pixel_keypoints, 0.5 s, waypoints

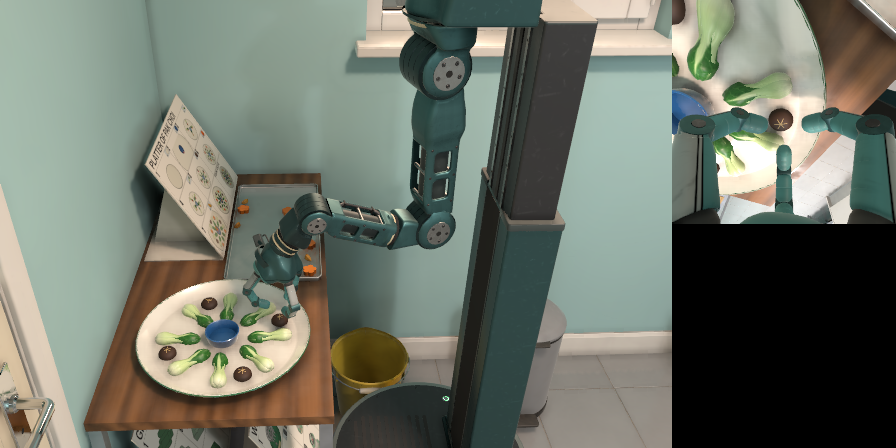R -118 177 1385, -1 84 54, 100 -1 3, 39, tips 0 -29 137, 26 15 137, -21 12 136. Base. Camera 935, 1 -84 -54

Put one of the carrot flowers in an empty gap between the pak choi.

R444496563435555571458571549t500500500i499500500m497502501 B500500500
